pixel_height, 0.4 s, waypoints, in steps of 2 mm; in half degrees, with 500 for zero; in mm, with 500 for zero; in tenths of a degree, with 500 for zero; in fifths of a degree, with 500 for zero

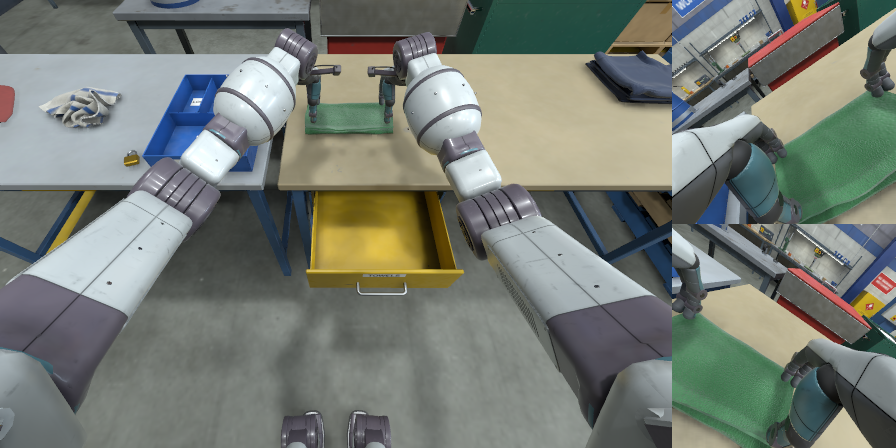R 166 560 802, 0 100 0, 0 0 100, 72, tips 21 12 153, 30 104 155, 6 105 155. L -73 558 800, 0 100 -1, 0 -1 -100, 71, tips 21 -12 153, 30 -104 155, 6 -104 155. Base. Head 0 58. Camera 1439, 0 85 53, 100 0 0

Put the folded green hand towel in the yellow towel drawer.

R384114425500500500501t500500500i500500500m500500500 L314114425500500500499t500499500i500500500m500500500 B500500500 E501500
